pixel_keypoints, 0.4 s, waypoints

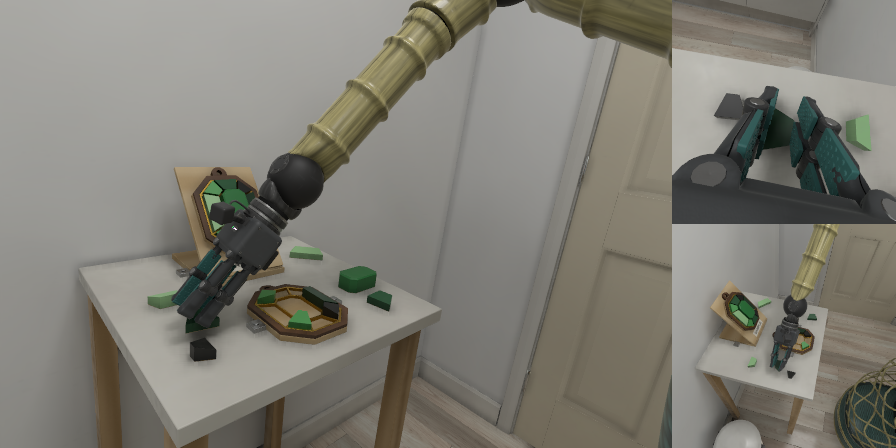R -200 115 556, -60 78 -16, -56 -27 79, 24. Base. Camera 325, 11 -96 -26

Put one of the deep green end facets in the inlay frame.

R457490516410590529405582493 B500500500
